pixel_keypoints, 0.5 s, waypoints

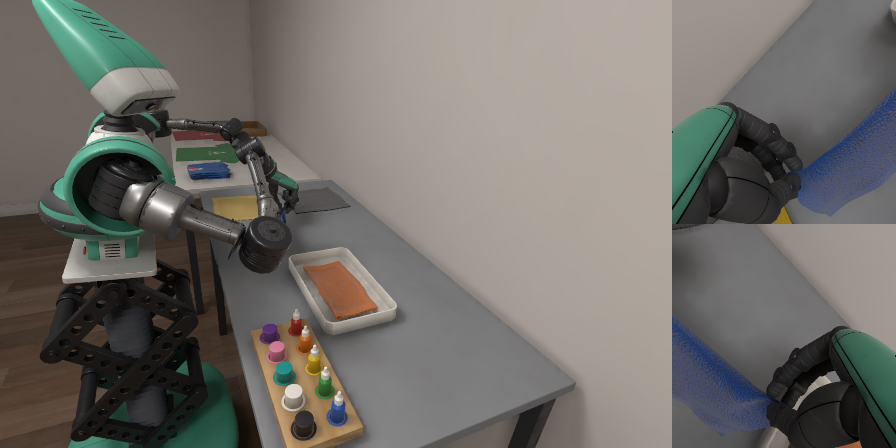R -164 -47 1150, -6 91 42, 82 -20 54, 1, tips 16 42 123, 24 59 125, 6 57 125, -10 43 56, -22 42 51. L -250 -135 1326, -5 90 42, -98 4 -19, 0, tips 18 -45 122, 25 -59 125, 7 -55 124, -10 -43 56, -22 -42 51. Base. Camera 1446, 5 -90 -43

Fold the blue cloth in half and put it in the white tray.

R446420500444477502448475498t502522490i497486495m500487494r500500500l501499501 L428393500t501481491i496515494m499511494r499500500l500500500 B500500500
